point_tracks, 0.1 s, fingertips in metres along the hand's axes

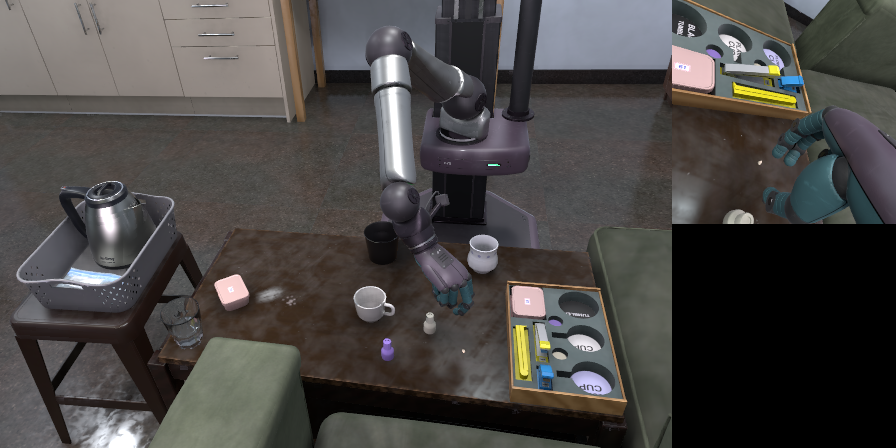R 232 158 1110, 9 81 58, 71 36 -61, 30, tips 15 24 124, 24 69 125, 6 69 125, -10 40 66, -21 39 59. Base. Camera 908, -9 -80 -59
0: (451.2, 255.3, 1.039)
1: (438.8, 295.4, 1.125)
2: (459.4, 306.5, 1.094)
3 thumb: (0.015, 0.024, 0.124)
4 index: (0.024, 0.069, 0.125)
5 middle: (0.006, 0.069, 0.125)
6 ring: (-0.010, 0.040, 0.066)
7 little: (-0.021, 0.039, 0.059)
base: (0.000, 0.000, 0.000)

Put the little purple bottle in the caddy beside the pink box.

0: (419.3, 264.1, 1.027)
1: (410.8, 302.7, 1.115)
2: (427.6, 316.7, 1.079)
5 middle: (0.006, 0.070, 0.125)
6 ring: (-0.010, 0.040, 0.067)
7 little: (-0.021, 0.039, 0.060)
